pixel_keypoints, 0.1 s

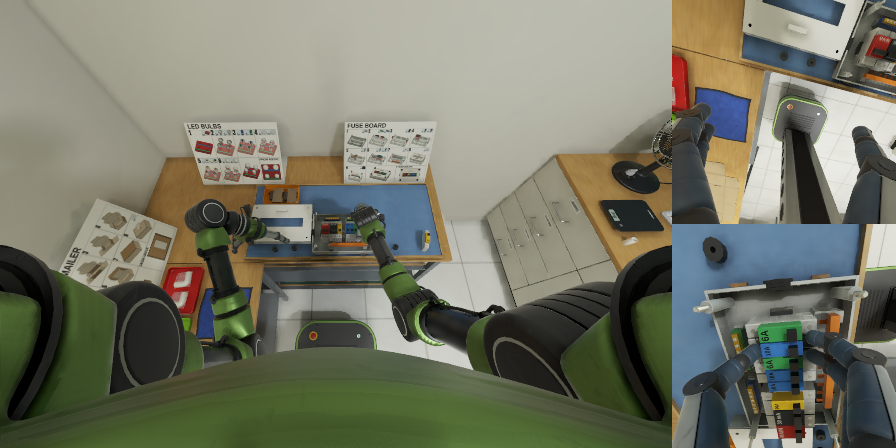R 106 16 1044, 2 43 90, 1 90 -43, 48, tips 0 -34 146, 12 32 146, -12 32 147. L -247 67 788, -2 42 91, 99 -14 8, 126, tips 0 84 140, 12 -83 141, -12 -83 142. Base. Head 0 63. Camera 1027, 0 -45 -89

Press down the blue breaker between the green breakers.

R525485501523492503524517498t500498500i500502500m500502500 L413507500t500500500i500500500m500500500 E500500
